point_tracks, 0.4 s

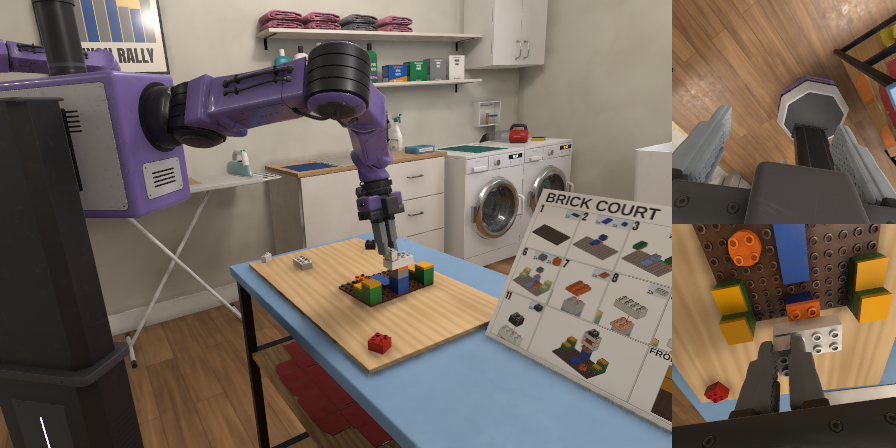R 116 54 962, 18 98 9, 83 -20 51, 15. L -663 -259 1302, 6 96 27, 97 1 -25, 94. Camera 444, -6 -96 -27
0: (377.5, 194.7, 0.951)
1: (380.6, 249.0, 0.953)
2: (392.4, 245.5, 0.971)
10: (109.1, 97.0, 1.270)
11: (133.0, 137.1, 1.287)
12: (101.6, 138.8, 1.316)

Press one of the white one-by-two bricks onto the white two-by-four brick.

0: (378.4, 197.4, 0.951)
1: (383.8, 251.0, 0.957)
2: (390.6, 248.9, 0.968)
10: (109.3, 97.0, 1.270)
11: (133.3, 137.1, 1.287)
12: (101.9, 138.8, 1.316)
